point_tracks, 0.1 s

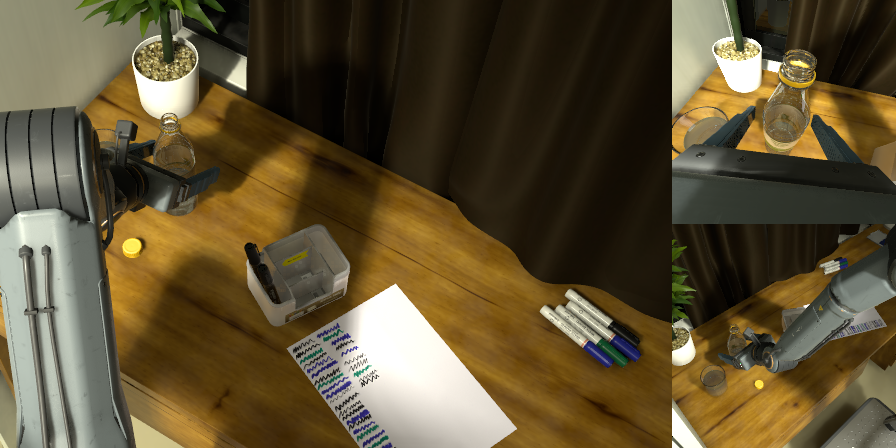R -248 -100 1594, 31 -24 92, 90 39 -20, 105. Camera 1362, 6 -56 -82
0: (143.8, 175.4, 1.483)
1: (146.4, 146.2, 1.606)
2: (214.0, 175.4, 1.582)

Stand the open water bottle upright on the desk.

0: (140.5, 178.3, 1.476)
1: (143.4, 148.8, 1.599)
2: (211.3, 178.1, 1.574)
